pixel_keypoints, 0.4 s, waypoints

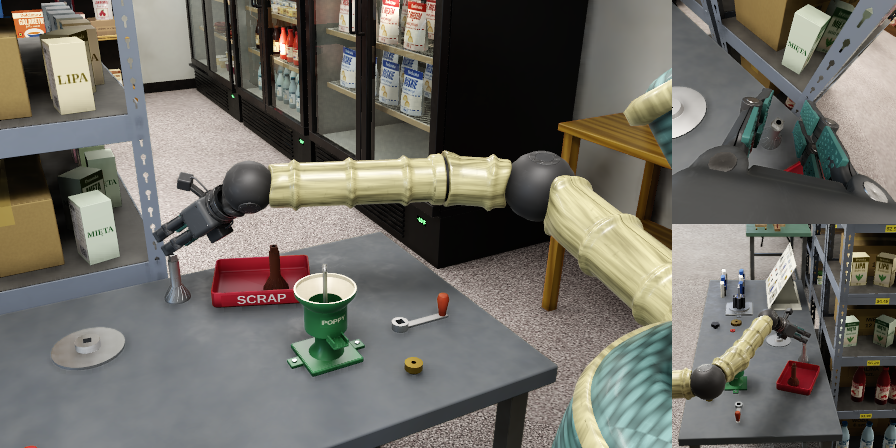R -301 22 1253, -68 36 64, 53 -35 77, 39. Camera 664, -1 -91 -41

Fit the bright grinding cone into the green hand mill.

R377527524330568522352550521
